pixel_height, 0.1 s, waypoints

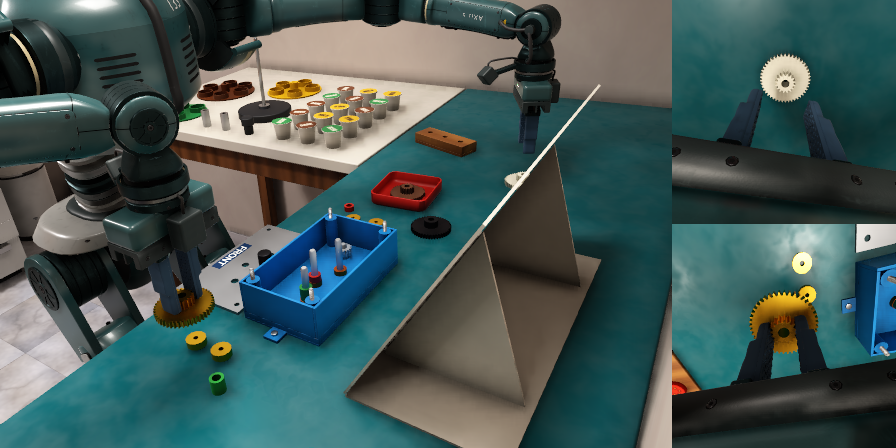R -200 367 517, -1 100 1, 54 0 84, 23. L 330 400 992, 0 100 0, 13 0 99, 44. Base. Camera 487, -3 49 87, 100 7 0

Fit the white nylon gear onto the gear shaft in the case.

R181293121500501500492 L523164040500500500500 B500500500
